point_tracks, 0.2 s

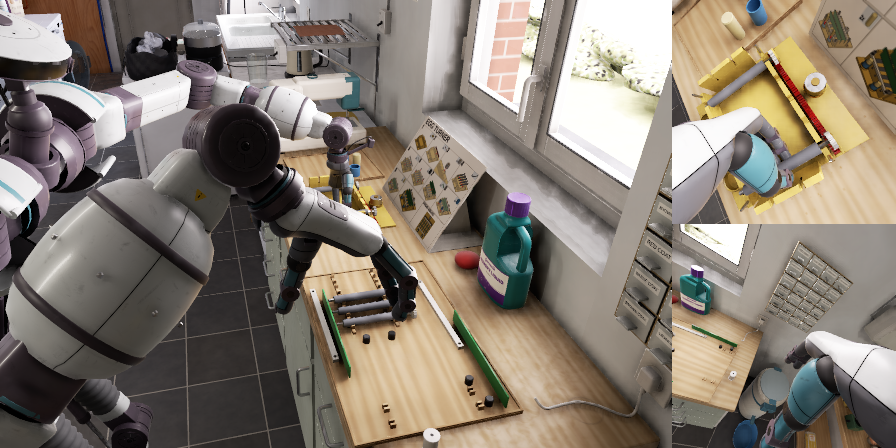R 7 97 692, -1 85 52, 100 -1 4, 119, tips 21 -14 152, 30 130 154, 6 130 155. L 32 -38 1735, 13 98 -14, 21 -17 -96, 14, tips 21 -41 153, 30 -75 155, 6 -76 154. Base. Camera 922, 1 -85 -52
0: (341.8, 218.0, 0.629)
1: (284.8, 301.0, 0.689)
2: (395.2, 298.7, 0.695)
3: (0.021, -0.014, 0.152)
4: (0.030, 0.130, 0.154)
5: (0.006, 0.130, 0.155)
10: (339.9, 174.0, 1.751)
11: (346.4, 209.8, 1.718)
12: (343.9, 211.9, 1.751)
13: (0.021, -0.041, 0.153)
14: (0.030, -0.075, 0.155)
15: (0.006, -0.076, 0.154)
base: (0.000, 0.000, 0.000)

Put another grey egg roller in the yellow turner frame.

0: (341.9, 218.2, 0.629)
1: (284.9, 301.1, 0.689)
2: (395.3, 298.9, 0.695)
3: (0.021, -0.013, 0.152)
10: (339.9, 175.4, 1.754)
11: (345.8, 211.6, 1.728)
12: (344.4, 212.8, 1.747)
13: (0.023, -0.058, 0.147)
14: (0.029, -0.063, 0.151)
15: (0.006, -0.070, 0.151)
